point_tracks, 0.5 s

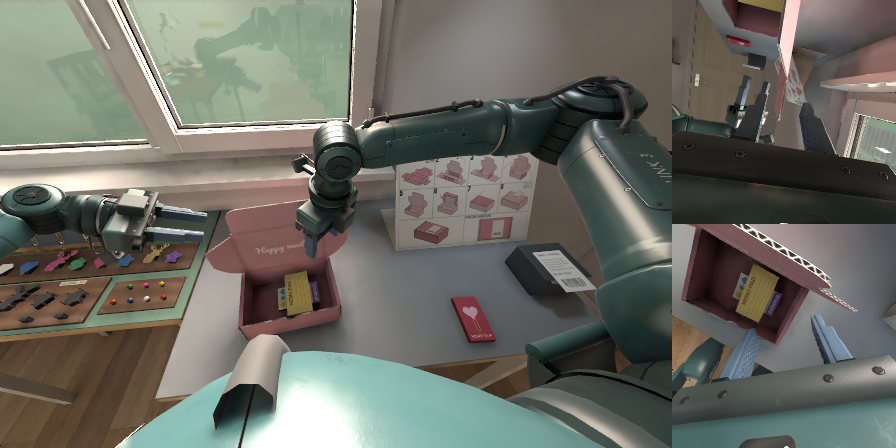R -26 33 475, -13 62 78, 60 -57 56, 62. L -265 5 454, 88 13 45, -23 -71 66, 40. Base. Head -15 45. Camera 564, 0 -71 -71
0: (328.5, 197.7, 0.382)
1: (308.3, 252.5, 0.452)
2: (334.2, 227.4, 0.498)
10: (116.1, 216.7, 0.400)
11: (199.6, 214.9, 0.474)
12: (194.6, 237.5, 0.434)
base: (0.000, 0.000, 0.000)
head: (-0.261, 0.783)

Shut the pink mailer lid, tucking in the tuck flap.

0: (364.8, 165.3, 0.425)
1: (349.1, 225.8, 0.481)
2: (343.7, 202.2, 0.531)
10: (115.9, 216.4, 0.399)
11: (199.5, 214.7, 0.473)
12: (194.5, 237.3, 0.433)
